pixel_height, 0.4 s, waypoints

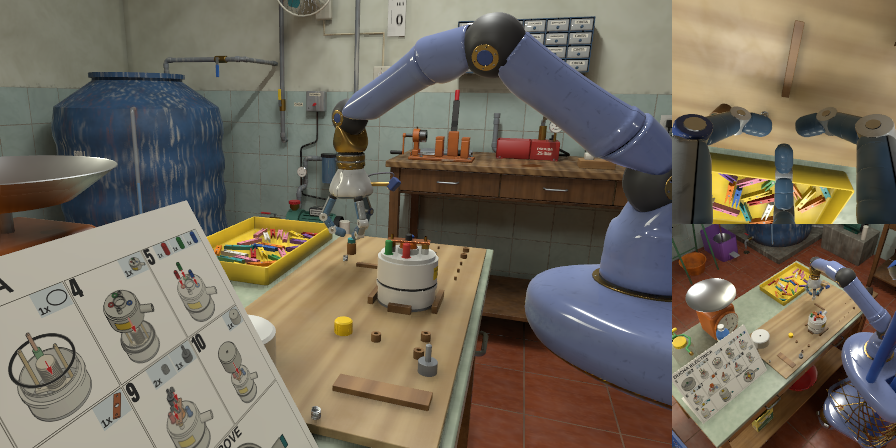R 38 291 1044, 4 100 1, -64 3 -77, 25, tips 0 -21 132, 18 10 132, -18 10 132. Base. Camera 371, 0 25 97, 100 -1 0

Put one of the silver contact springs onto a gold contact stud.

R343243054499509503501t500500500i500500500m500500500 B500500500
